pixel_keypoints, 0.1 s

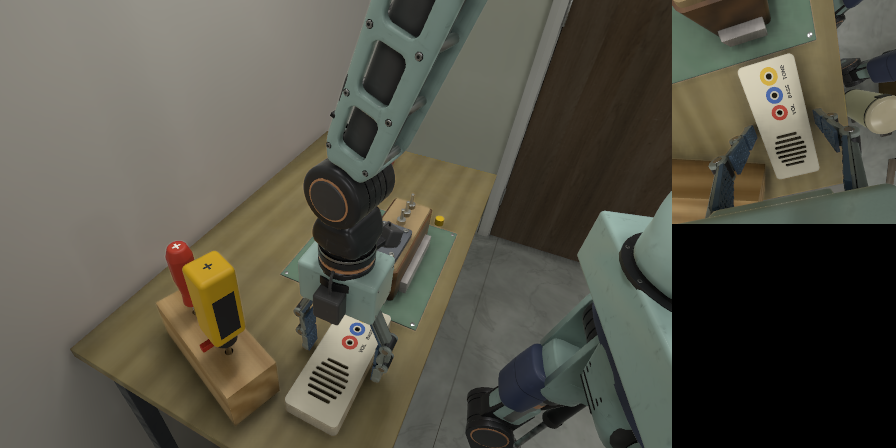R 10 178 564, -1 77 64, 89 30 -35, 94. Camera 525, 2 -77 -64

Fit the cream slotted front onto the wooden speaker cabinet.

R508606502471667501544717501
